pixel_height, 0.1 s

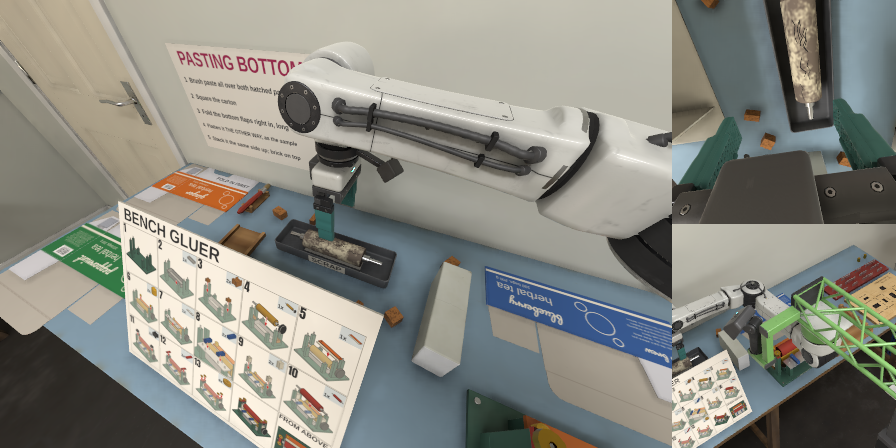R 4 295 320, 0 100 1, 41 -1 91, 94. Base. Head 21 45. Camera 483, 0 71 71, 100 0 0

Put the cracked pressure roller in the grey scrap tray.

R337213194499500500500 B500500500
